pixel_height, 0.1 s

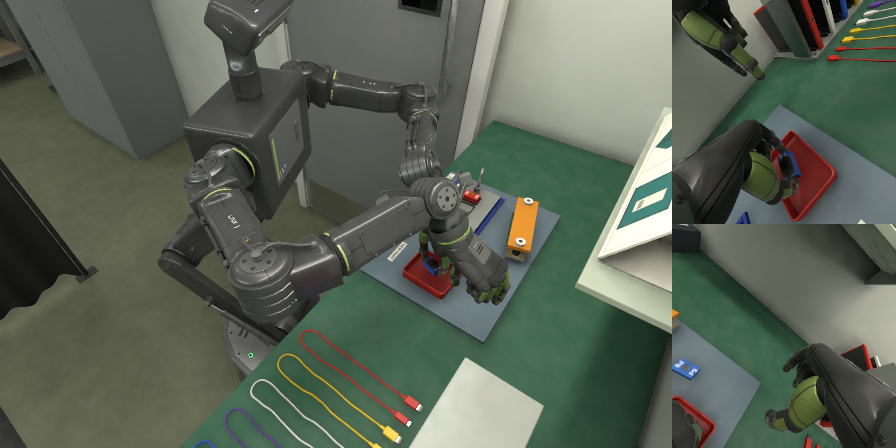R 232 652 452, 1 100 1, 83 0 -56, 41, tips 15 8 124, 15 85 126, 6 44 74, -10 40 66, -22 39 59. L 188 748 590, 0 100 1, -52 -1 86, 22, tips 15 -20 124, 16 -70 125, 6 -45 62, -10 -43 56, -22 -42 51. Base. Camera 804, -3 72 70, 100 4 0

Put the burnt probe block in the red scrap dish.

R475289151t500500500i500500500m500500500r500500499l500500500 L432267043500500500484t501486497i502515496m500500500r500500500l500500500 B500500500
